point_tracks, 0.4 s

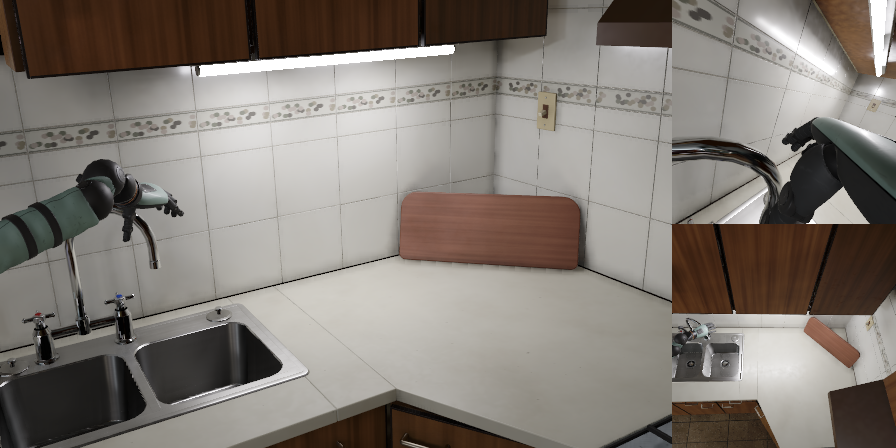R -423 -5 1490, -14 72 68, 50 -55 67, 96, tips 15 -12 123, 26 105 124, 5 106 125, -16 106 122, -40 102 103. Base. Camera 754, -4 -95 -31
0: (141.1, 179.7, 1.408)
1: (125.9, 235.4, 1.451)
2: (162.0, 207.0, 1.529)
3: (0.015, -0.012, 0.123)
4: (0.026, 0.105, 0.124)
5: (0.005, 0.106, 0.125)
6: (-0.016, 0.106, 0.122)
7: (-0.040, 0.102, 0.103)
base: (0.000, 0.000, 0.000)

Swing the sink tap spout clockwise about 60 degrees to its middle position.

0: (121.7, 189.9, 1.391)
1: (107.1, 245.9, 1.434)
2: (144.7, 216.5, 1.512)
